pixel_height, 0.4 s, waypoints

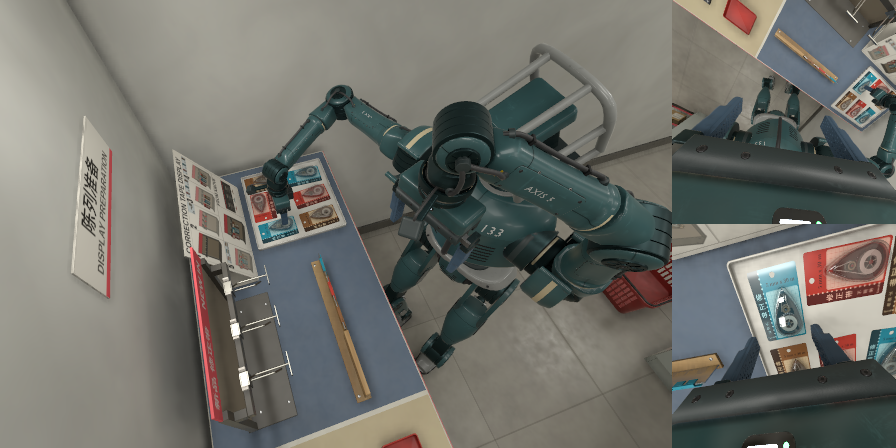R -200 1009 713, -5 100 -1, -34 -1 94, 72. L 133 483 290, 0 100 0, -64 0 77, 110. Base. Camera 1106, -1 84 55, 100 1 0

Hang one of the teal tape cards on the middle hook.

R282214067502500494500 L423237623 B500500500
